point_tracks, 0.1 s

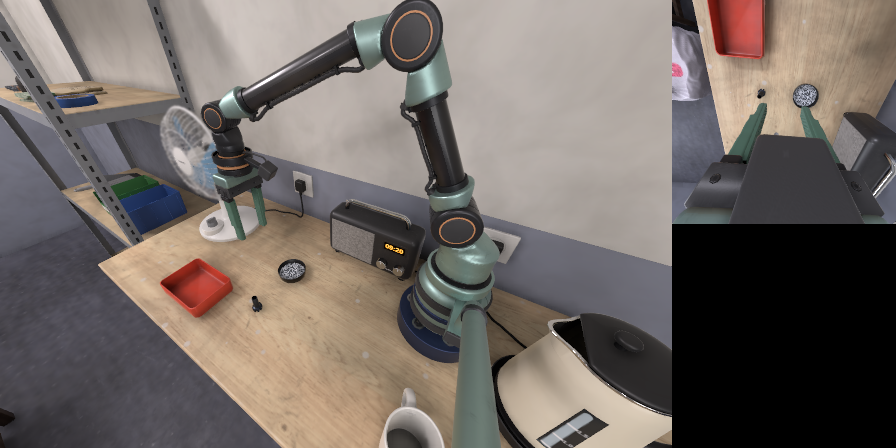R -188 7 535, 0 80 60, 55 -50 67, 50. Camera 521, 0 -80 -60
0: (237.8, 177.0, 0.463)
1: (238.1, 234.4, 0.511)
2: (262.7, 218.6, 0.558)

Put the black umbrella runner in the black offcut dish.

0: (234.6, 204.5, 0.459)
1: (235.1, 259.8, 0.507)
2: (260.1, 241.7, 0.554)
